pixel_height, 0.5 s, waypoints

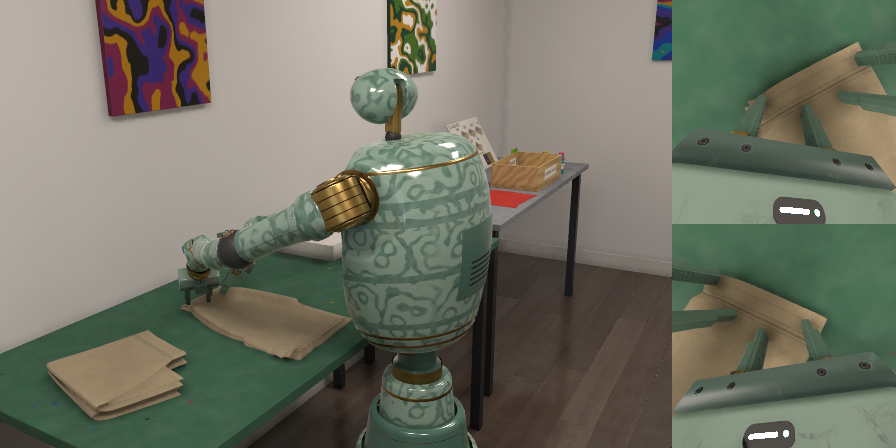R -359 736 1942, -54 84 -5, -10 0 100, 48. L -422 738 1854, -18 86 48, 94 1 33, 48. Base. Camera 764, -1 27 96, 100 3 0

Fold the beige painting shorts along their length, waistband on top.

R224289019 L198301018 B500500500
